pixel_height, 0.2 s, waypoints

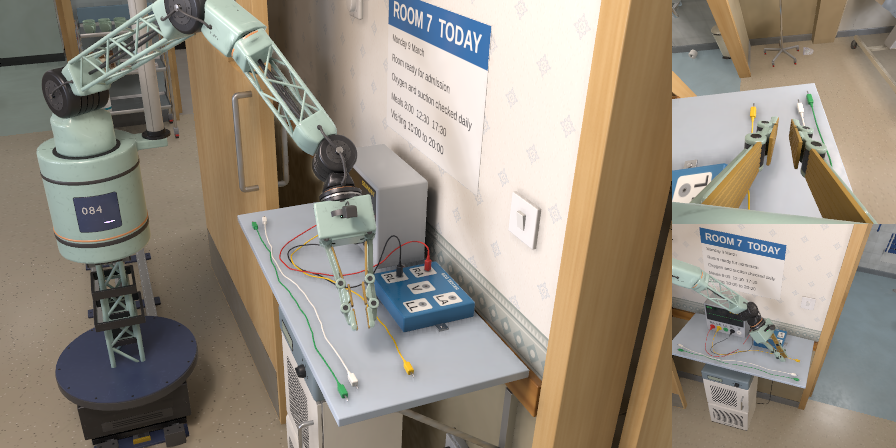R 38 800 1136, 15 74 -66, -99 11 -10, 21. Camera 883, -1 46 89, 100 2 0

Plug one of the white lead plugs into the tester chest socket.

R356333073481487503501
